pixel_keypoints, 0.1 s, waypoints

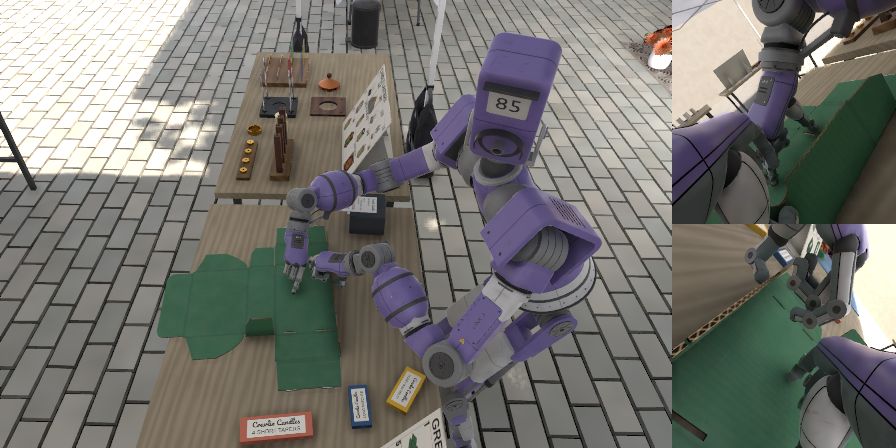R -121 150 1467, -24 76 60, 8 64 -77, 72, tips 9 -13 121, 15 103 124, 6 44 74, -10 40 66. L -30 151 1398, -22 65 73, 88 46 -14, 28, tips 16 -17 106, 16 -77 108, 6 -44 74, -10 -40 66. Base. Camera 1108, 1 -74 -67

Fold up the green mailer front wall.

R468538509460568507461597516t510505502i509489503m500500500r500500500 L489548491488594490476584491t497500498i500500500m500500500r500500500 B500500500
